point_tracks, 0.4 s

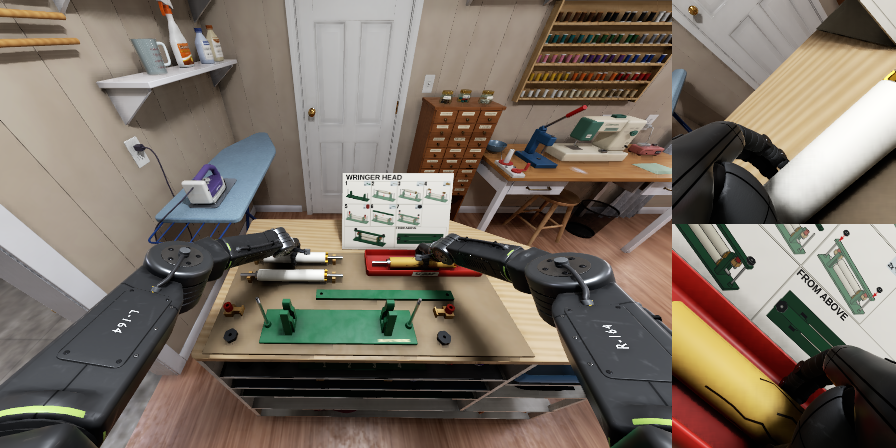R 309 141 816, 0 76 65, 1 -65 76, 32, tips 12 16 104, 20 61 105, 5 61 105, -8 36 47, -18 35 42. L -150 125 831, 0 76 65, -1 65 -76, 41, tips 12 -13 104, 20 -68 105, 6 -65 105, -8 -34 55, -18 -32 50. Base. Camera 668, 0 -76 -65
0: (428.7, 238.1, 0.738)
1: (421.8, 267.6, 0.796)
2: (417.8, 256.3, 0.836)
3: (0.012, 0.016, 0.104)
4: (0.020, 0.061, 0.105)
5: (0.005, 0.061, 0.105)
6: (-0.008, 0.036, 0.047)
7: (-0.018, 0.035, 0.042)
10: (290.4, 232.9, 0.754)
11: (293.3, 263.1, 0.808)
12: (295.8, 250.5, 0.855)
13: (0.012, -0.013, 0.104)
14: (0.020, -0.068, 0.105)
15: (0.006, -0.065, 0.105)
16: (-0.008, -0.034, 0.055)
17: (-0.018, -0.032, 0.050)
base: (0.000, 0.000, 0.000)

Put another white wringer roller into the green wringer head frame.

0: (428.7, 237.8, 0.737)
1: (421.3, 265.7, 0.801)
2: (418.3, 257.6, 0.830)
3: (0.014, 0.040, 0.097)
4: (0.019, 0.049, 0.102)
5: (0.005, 0.050, 0.101)
6: (-0.009, 0.035, 0.047)
7: (-0.018, 0.035, 0.043)
10: (290.3, 233.2, 0.754)
11: (293.7, 261.2, 0.816)
12: (295.3, 252.8, 0.847)
13: (0.012, -0.019, 0.104)
14: (0.020, -0.062, 0.105)
15: (0.006, -0.061, 0.104)
16: (-0.008, -0.033, 0.055)
